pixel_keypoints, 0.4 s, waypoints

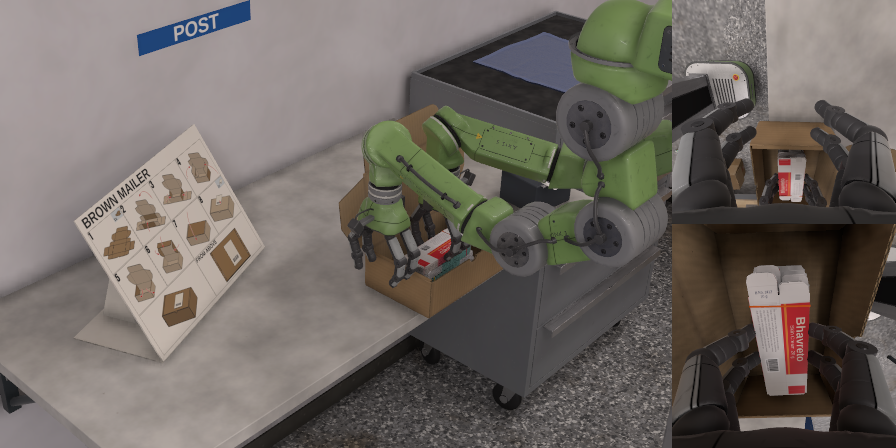R 208 42 2049, 0 86 51, 72 35 -60, 52, tips 19 -36 146, 18 32 146, -18 34 146, -18 -35 146. L 86 81 1887, 0 86 51, -72 -35 59, 67, tips 19 42 146, 18 -42 146, -18 -42 146, -18 42 146. Base. Camera 1161, 0 -86 -51

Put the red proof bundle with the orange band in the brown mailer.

R605452500587520501617541499t500499500i500502500m500501500r500499500 L547480500533554496557573504t500485500i500515500m500515500r500485500 B500500500
